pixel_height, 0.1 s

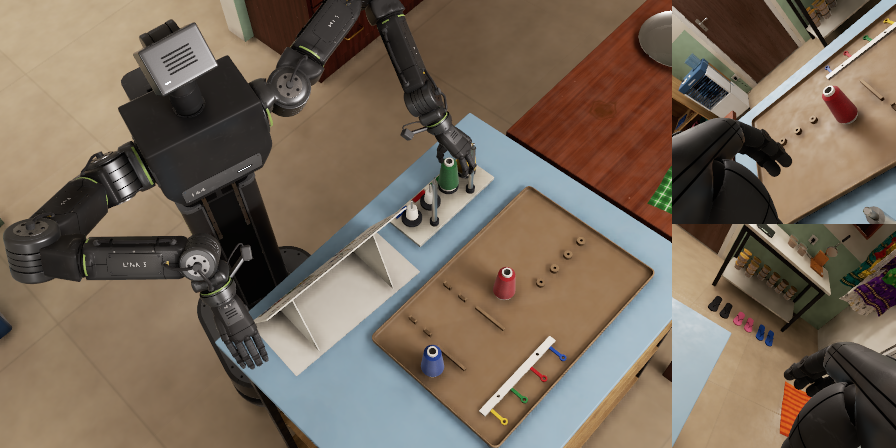R -298 1293 573, 0 100 0, 49 0 -87, 81, tips 13 -10 103, 18 89 104, 3 90 105, -11 90 102, -24 88 86. L 127 1512 1098, 0 100 0, -79 0 61, 56, tips 12 -4 105, 20 -73 105, 6 -74 105, -8 -34 55, -18 -33 50. Base. Camera 1763, -9 84 53, 99 11 0

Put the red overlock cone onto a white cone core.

R250337470 L466182265499499500499t500499500m500500500r500500500l500500500 B500500500
